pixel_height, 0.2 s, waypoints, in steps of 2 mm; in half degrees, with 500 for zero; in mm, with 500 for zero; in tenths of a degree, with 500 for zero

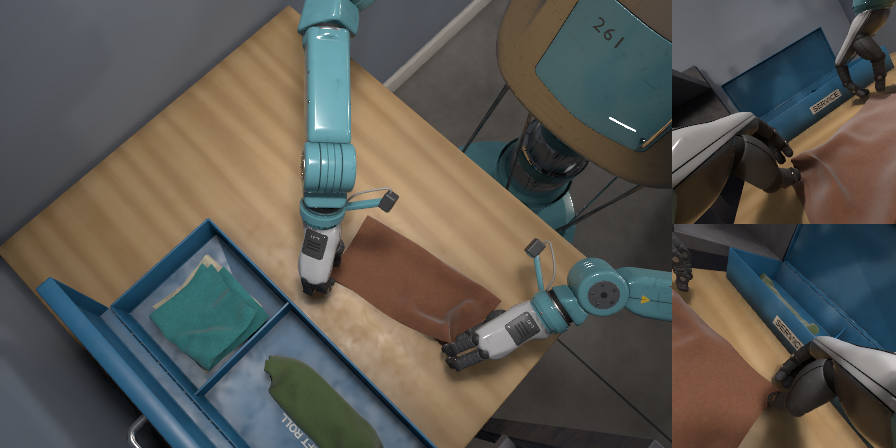R -1 895 194, 18 98 2, -42 9 -90, 18, tips 15 30 125, 21 64 126, 4 63 126. L 195 891 77, -49 87 -11, 68 46 57, 18, tips 15 -31 124, 21 -64 125, 4 -64 125. Base. Camera 1773, 1 96 29, 100 -1 0

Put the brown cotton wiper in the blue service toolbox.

R324269441499500500507t500494500i500506500m500506500 L460350443500501499508t500507500i500494500m500494500 B500500500
